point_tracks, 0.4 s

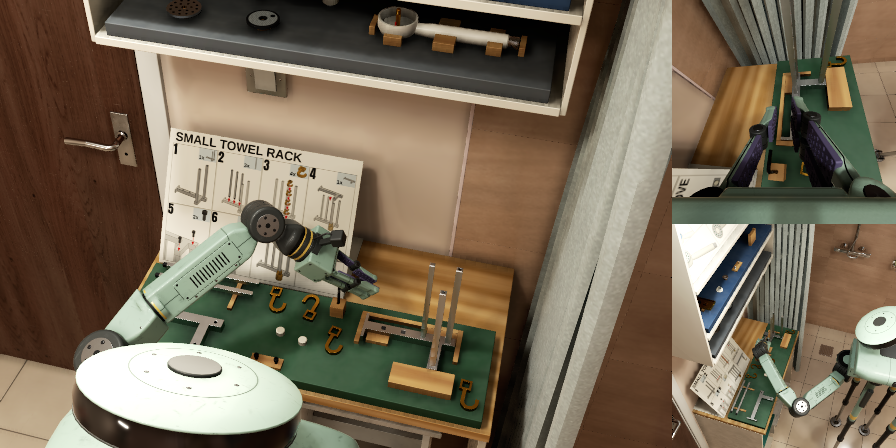R 58 114 1634, 77 48 41, -18 79 -59, 18. Base. Camera 1375, 1 -72 -69
0: (316.3, 253.0, 1.585)
1: (366.8, 274.1, 1.645)
2: (363.6, 290.7, 1.623)
base: (0.000, 0.000, 0.000)

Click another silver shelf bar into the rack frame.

0: (274.3, 252.3, 1.573)
1: (304.1, 263.4, 1.680)
2: (301.1, 281.9, 1.667)
